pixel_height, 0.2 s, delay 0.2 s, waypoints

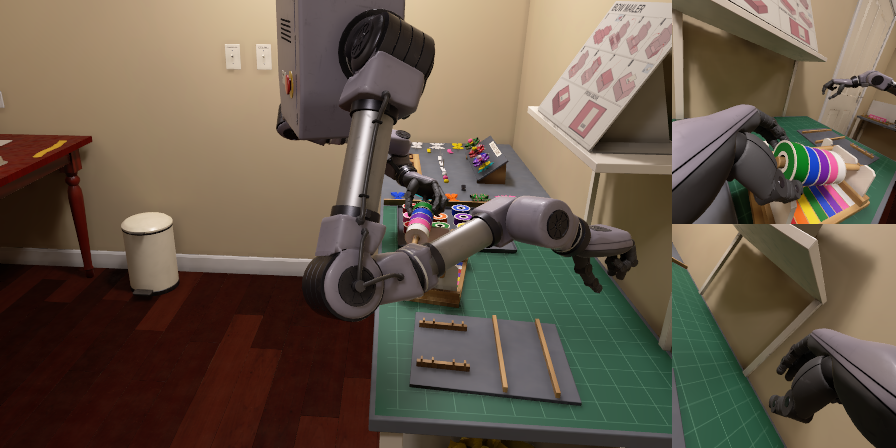R 464 453 871, 41 91 10, 80 -41 44, 30, tips 15 24 124, 22 69 125, 5 69 126, -11 40 66, -27 38 59. L 231 533 1409, -14 58 -80, -91 25 34, 52, tips 15 -13 124, 23 -80 125, 5 -80 125, -12 -43 55, -28 -40 51. Base. Camera 670, 0 38 93, 100 0 0

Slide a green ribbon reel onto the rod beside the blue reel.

R605277217500501501500t500500501i500500500r500500499l500500500 L422212132497499500486t501486499i500507499m500506499r500500500l500500500 B500500500
